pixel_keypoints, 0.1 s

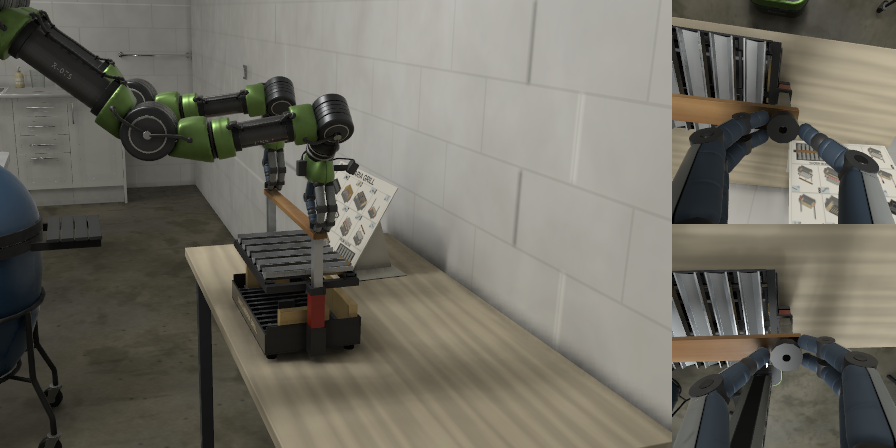R -38 -4 1589, -2 96 26, 38 25 -89, 31, tips 0 -24 145, 12 24 146, -12 25 147. L -163 -106 1947, -2 97 26, -35 -25 90, 31, tips 0 24 145, 12 -25 146, -12 -24 146. Base. Camera 728, 2 -96 -26

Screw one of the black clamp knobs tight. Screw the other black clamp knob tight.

R482411501479492495483498506t500513496i500489497m500487496 L436366500434434496437438505t500487496i500511497m500511497 B500500500
